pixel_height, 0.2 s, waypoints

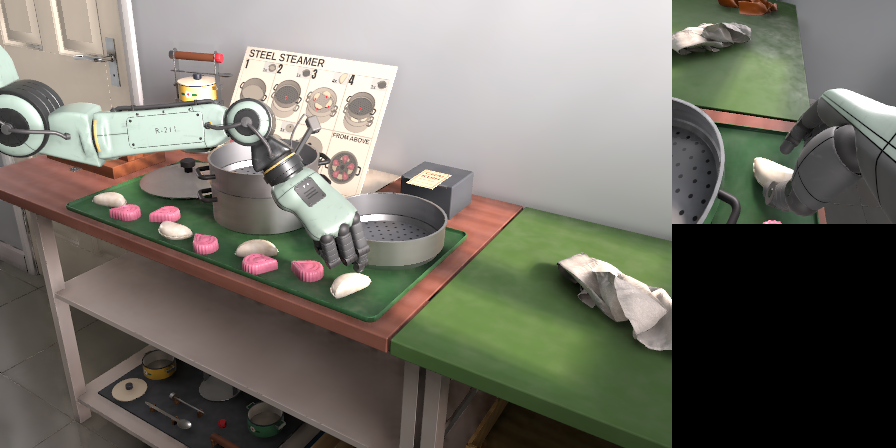R 18 492 919, 24 93 26, 62 6 -78, 24, tips 20 26 148, 20 86 150, 8 52 88, -13 48 79. Camera 558, 0 43 90, 100 -1 0

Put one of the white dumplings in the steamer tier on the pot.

R347257063499499500504t499497501i499503501m500500502r500500501
